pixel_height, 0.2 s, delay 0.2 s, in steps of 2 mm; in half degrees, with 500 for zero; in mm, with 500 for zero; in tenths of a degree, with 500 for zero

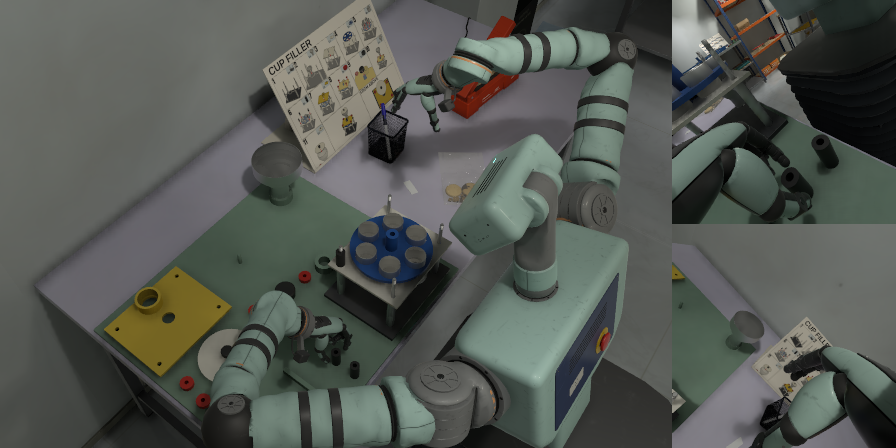R 151 897 1004, 0 100 0, -78 0 62, 81, tips 13 -10 103, 18 89 104, 3 90 105. L -14 1197 635, 16 97 -21, -80 0 -60, 21, tips 13 -16 104, 13 -63 105, 6 -36 62. Base. Camera 1993, -1 78 63, 100 1 0

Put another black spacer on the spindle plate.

R415117548500500500500 L335352396500500500496t500495500i500504500m500500500 B500500500
